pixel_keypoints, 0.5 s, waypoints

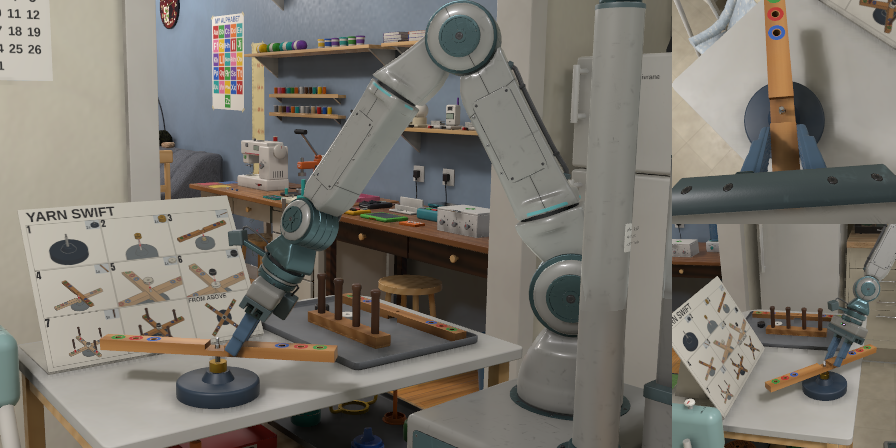R -155 187 1291, -51 83 22, 16 -16 97, 30. Camera 1310, 1 -99 -15

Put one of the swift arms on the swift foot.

R439594502400689513404683491
